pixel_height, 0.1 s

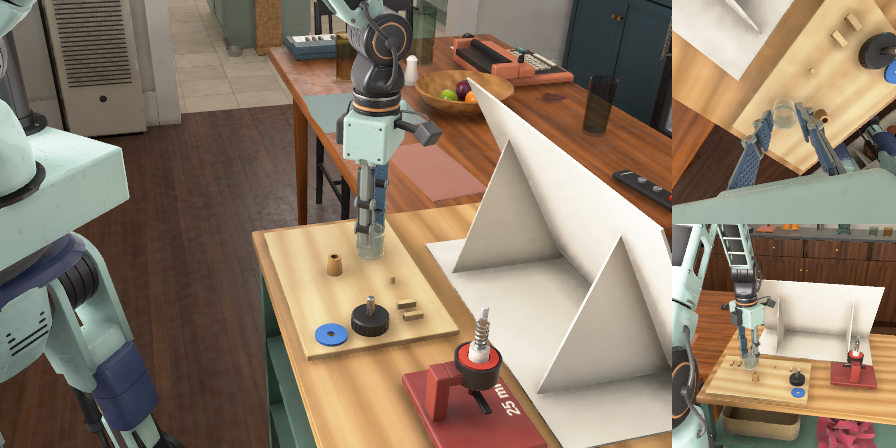R 55 511 873, 0 100 0, -35 0 -94, 40. Base. Camera 566, 0 50 86, 100 -1 0

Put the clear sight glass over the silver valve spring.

R370225057500500500493
